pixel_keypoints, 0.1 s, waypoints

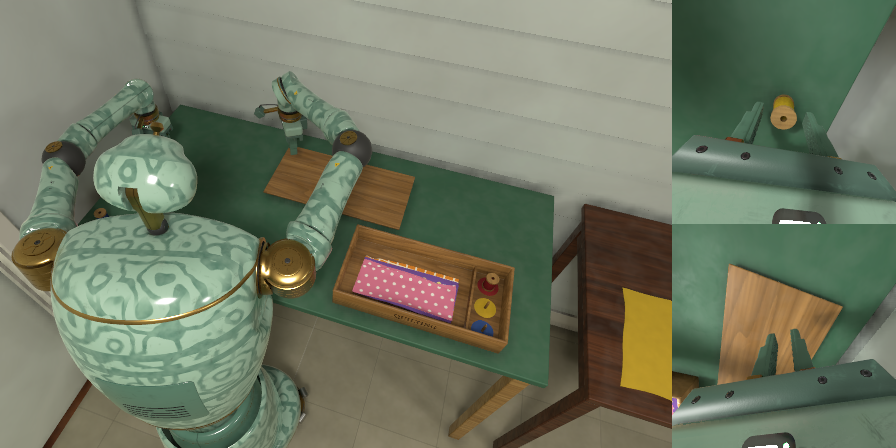R -130 -231 1316, -2 59 80, -24 -78 57, 20. L -563 -247 1401, -2 59 80, -95 -25 16, 56. Base. Camera 1035, 3 -60 -80

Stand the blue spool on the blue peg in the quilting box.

R454338501457391500455378501 L313340500320382498330386503 B500501501
